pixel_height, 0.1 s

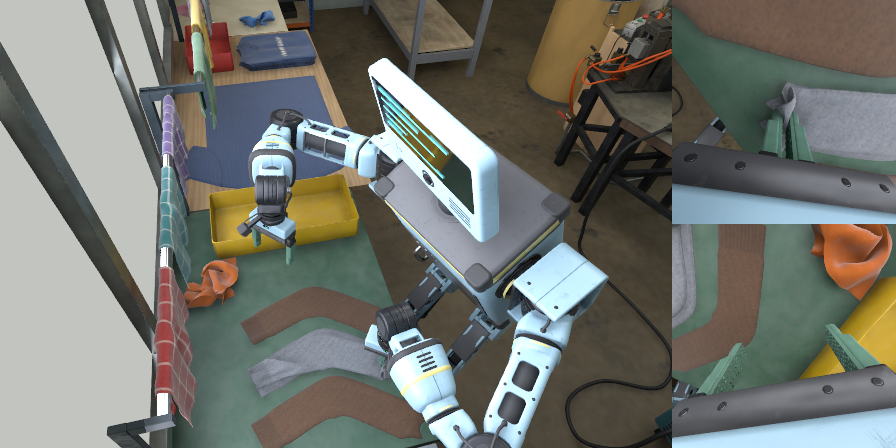R -151 941 738, -5 100 -8, -84 0 54, 98. L 141 1070 487, 0 100 0, -93 -1 38, 6. Base. Camera 1086, 1 75 66, 100 -2 0

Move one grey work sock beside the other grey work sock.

R272250145 L383362013499499499497 B500500500
